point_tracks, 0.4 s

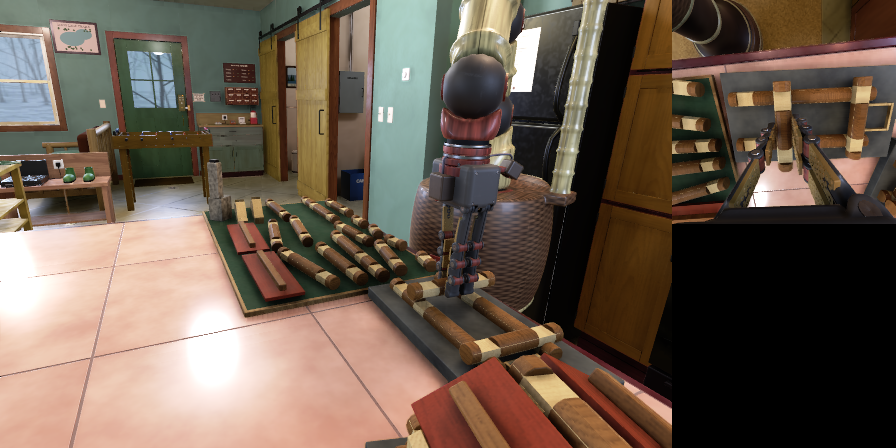R 179 83 610, -2 95 30, 35 28 -89, 24. Camera 331, 1 -95 -30
0: (460.0, 201.1, 0.575)
1: (442.9, 271.3, 0.630)
2: (460.5, 282.9, 0.591)

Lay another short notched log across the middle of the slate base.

0: (458.6, 212.1, 0.581)
1: (446.1, 284.0, 0.625)
2: (454.0, 289.5, 0.607)
